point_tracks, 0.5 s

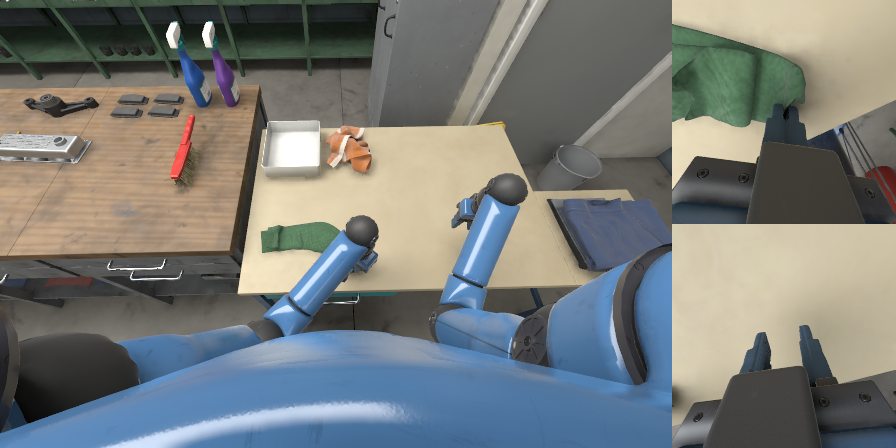R 378 -1 793, 2 32 95, 99 12 -6, 35. L 62 127 803, 1 49 87, 74 58 -34, 4. Base. Camera 1596, 0 -48 -88
0: (481.7, 207.3, 0.679)
1: (452.2, 221.5, 0.795)
2: (470.9, 223.7, 0.791)
10: (358.1, 248.9, 0.699)
11: (358.7, 267.6, 0.799)
12: (352.5, 262.6, 0.807)
base: (0.000, 0.000, 0.000)

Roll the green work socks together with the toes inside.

0: (481.7, 207.4, 0.679)
1: (452.2, 221.6, 0.795)
2: (471.0, 223.7, 0.791)
10: (342.7, 231.0, 0.698)
11: (352.9, 257.2, 0.783)
12: (346.5, 252.8, 0.797)
